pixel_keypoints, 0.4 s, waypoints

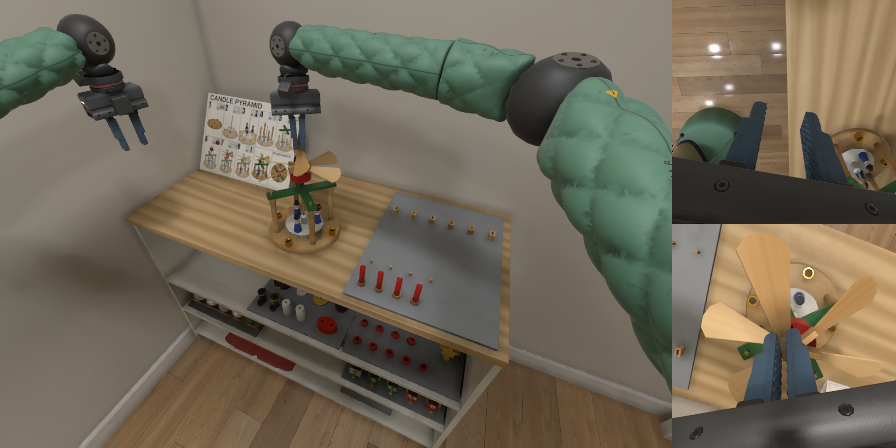R -91 -198 744, 2 85 52, -99 9 -11, 7. L -483 -196 720, 0 76 65, 63 -50 59, 31. Base. Head 11 40. Camera 641, 0 -76 -65

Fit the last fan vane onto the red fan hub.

R458331543466403539458403541 L275298501 B500500500
